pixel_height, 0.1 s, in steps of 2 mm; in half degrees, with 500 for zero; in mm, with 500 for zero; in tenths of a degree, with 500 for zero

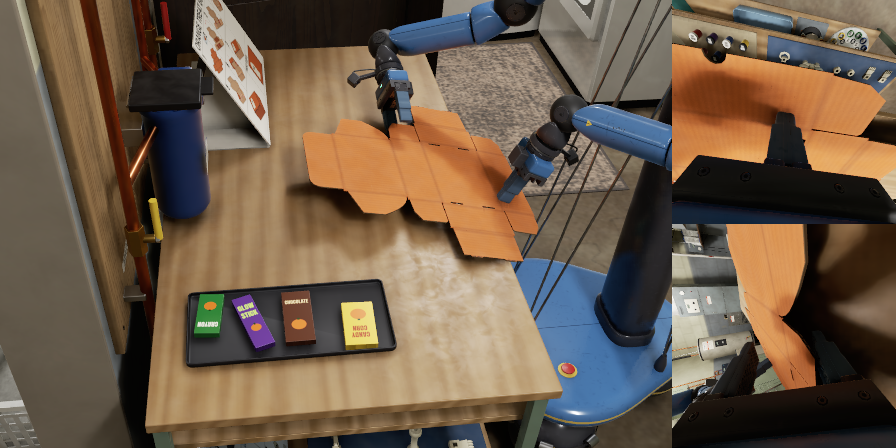R 157 985 1510, 14 44 -89, -27 88 40, 67. L 377 1035 1322, -44 90 -5, 11 0 -99, 0. Base. Camera 1822, 1 65 76, 100 -1 0

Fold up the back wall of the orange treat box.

R398125418500500500500 L505195393500500500501 B500500500
